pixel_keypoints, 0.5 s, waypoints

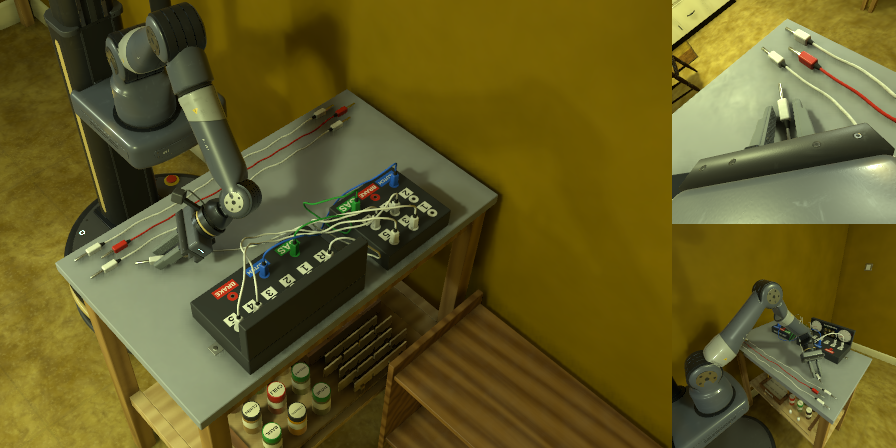R -362 68 1692, -78 53 33, -23 -74 63, 27. Base. Camera 2144, 2 -66 -75

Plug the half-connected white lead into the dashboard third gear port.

R367503501326554506325543496 B500500500
